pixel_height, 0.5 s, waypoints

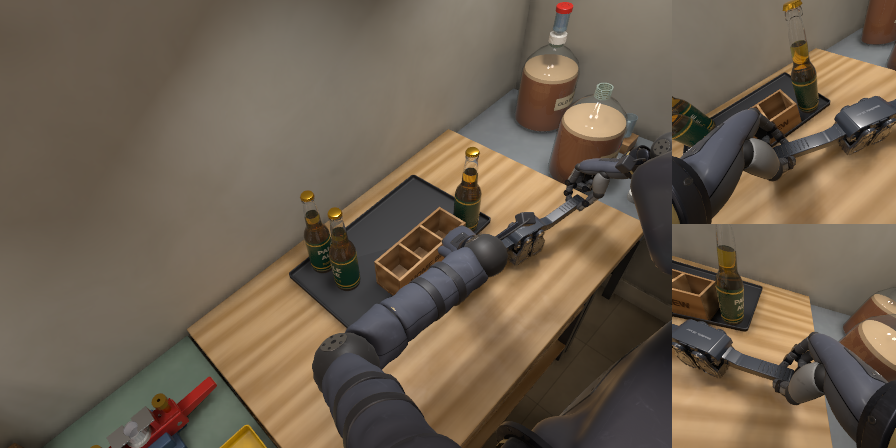R 439 844 764, -29 94 -16, -47 0 88, 6, tips 15 32 124, 16 64 125, 7 44 65, -10 40 58, -21 39 53. L 185 844 629, 29 94 16, 47 0 -88, 8, tips 15 -31 124, 15 -62 125, 6 -45 63, -10 -42 56, -22 -41 51. Camera 944, -10 74 67, 99 13 0

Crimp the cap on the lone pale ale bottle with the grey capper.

R592134299499498501494t504530486i506470486m500501497r500503497l499503498 L490188298500499499492t505466485i506532484m500500500r500498499l500500500
